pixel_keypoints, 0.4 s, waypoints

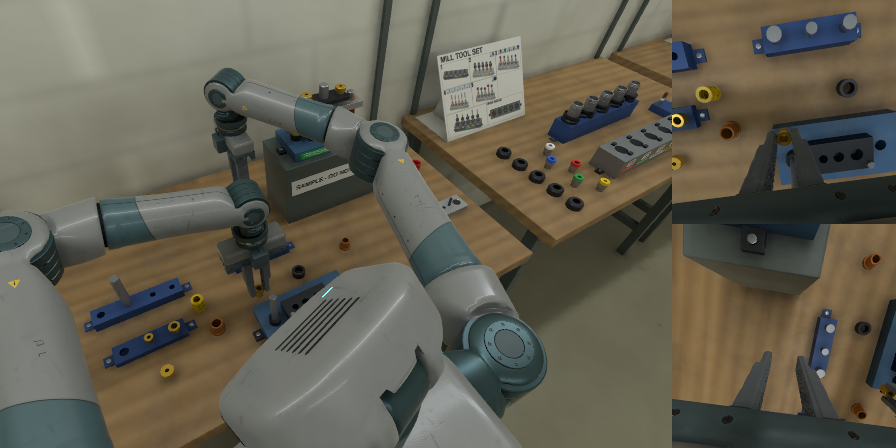R -238 -97 1023, -5 69 72, 52 63 -57, 36. L -175 143 917, -5 69 72, 86 -34 39, 22. Base. Camera 862, 5 -69 -72

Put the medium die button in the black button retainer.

R399382500401432500410451500 L463547501468594497461600506 B500500500
